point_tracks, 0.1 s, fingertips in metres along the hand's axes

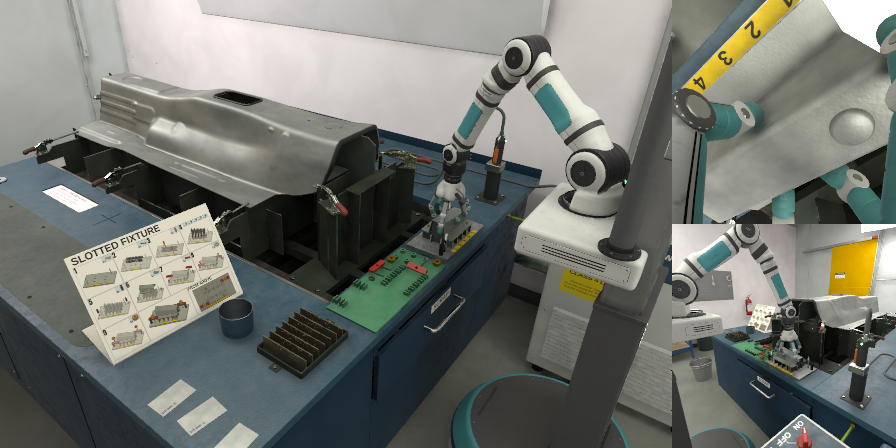R 398 -23 1851, -1 85 53, -73 -36 57, 54, tips 0 -36 146, 92 -31 143, 18 27 146, -22 30 146, -90 -31 144. Base. Camera 996, 0 -87 -50
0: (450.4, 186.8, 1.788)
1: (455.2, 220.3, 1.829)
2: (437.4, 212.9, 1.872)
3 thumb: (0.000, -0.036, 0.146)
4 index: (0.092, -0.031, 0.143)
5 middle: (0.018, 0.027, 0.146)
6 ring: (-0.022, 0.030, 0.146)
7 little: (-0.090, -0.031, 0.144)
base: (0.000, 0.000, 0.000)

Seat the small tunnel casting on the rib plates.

0: (450.4, 187.0, 1.788)
1: (455.4, 220.6, 1.829)
2: (437.5, 213.2, 1.872)
3 thumb: (0.000, -0.037, 0.146)
5 middle: (0.019, 0.027, 0.146)
6 ring: (-0.023, 0.030, 0.146)
7 little: (-0.089, -0.031, 0.144)
